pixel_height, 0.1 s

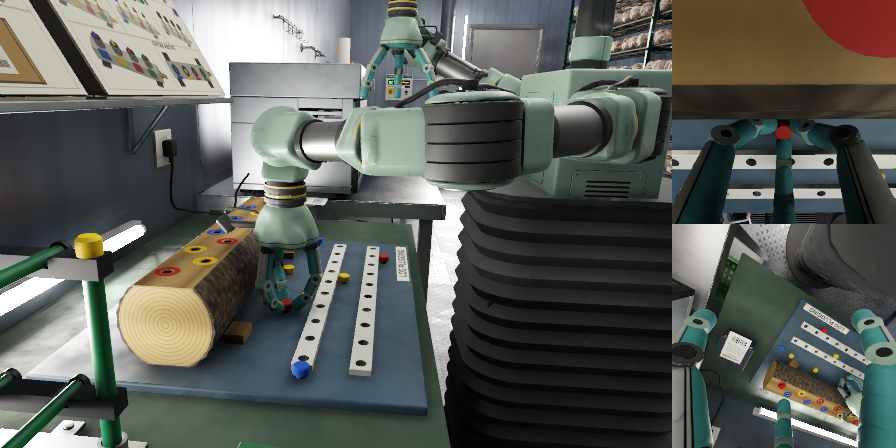R 134 -7 1072, 0 100 0, -10 0 -100, 142, tips 0 -82 147, 71 41 147, -71 41 147. L -69 300 667, 0 100 0, -40 0 92, 16, tips 0 16 147, 15 -8 147, -13 -8 147. Base. Camera 331, 1 26 97, 100 -2 0

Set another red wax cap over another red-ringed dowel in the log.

L285298032500500500484t500492496i489506494m511506493 B500500500
